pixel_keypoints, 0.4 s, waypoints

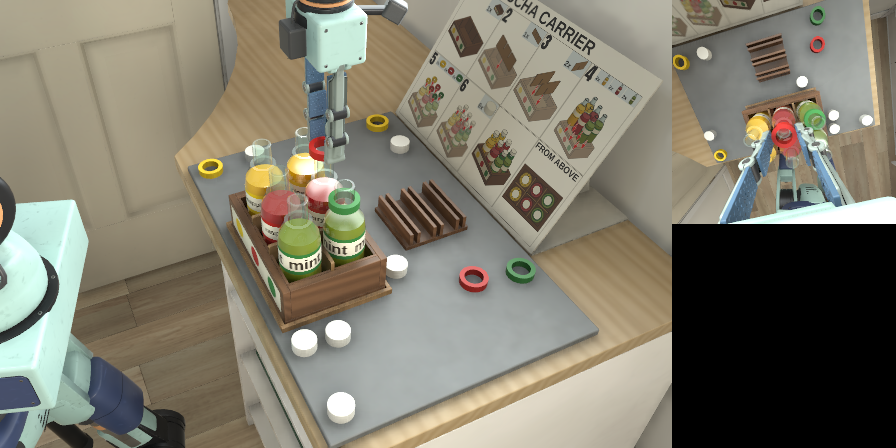R -13 -112 880, -1 73 68, 43 62 -66, 40. Base. Camera 738, 0 -73 -68

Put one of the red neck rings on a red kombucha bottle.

R488254510481362505497393513
